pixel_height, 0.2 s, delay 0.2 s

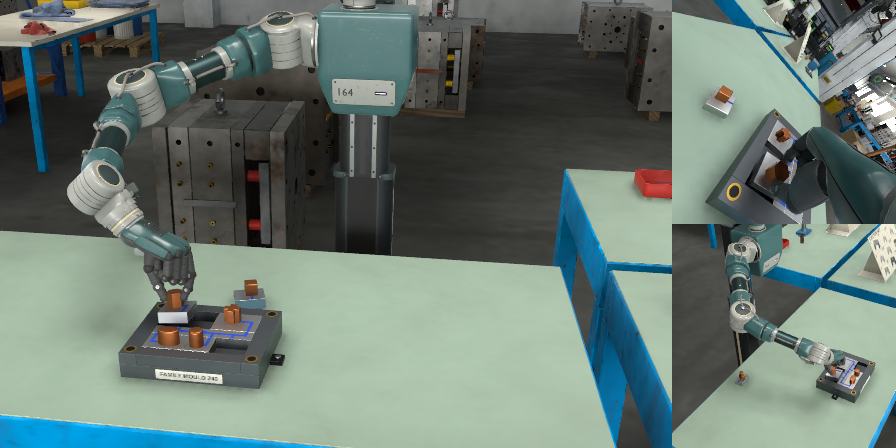R -274 608 1190, 9 98 -16, 99 -11 -12, 9, tips 15 31 124, 16 64 125, 7 45 63, -10 43 56, -22 42 51. Base. Camera 698, 0 37 93, 100 -1 0

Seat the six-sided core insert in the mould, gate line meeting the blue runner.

R174293088509499498491t504537482i508460478m500500500r500500500l500500500 B500500500
